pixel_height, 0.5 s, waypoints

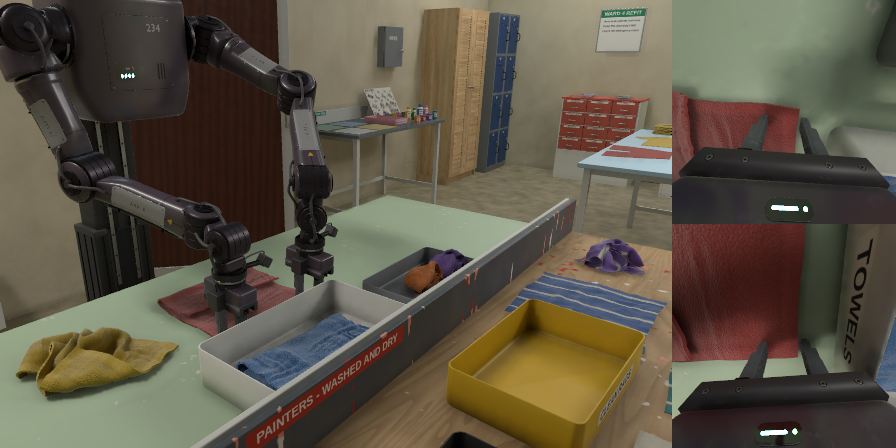R -217 548 931, -5 100 4, 77 6 -63, 46. L -68 548 1104, -5 100 4, 78 7 -63, 45. Base. Camera 562, 0 31 95, 100 0 0

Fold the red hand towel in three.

R230335013500500500490 L307297012500500499499 B501500500
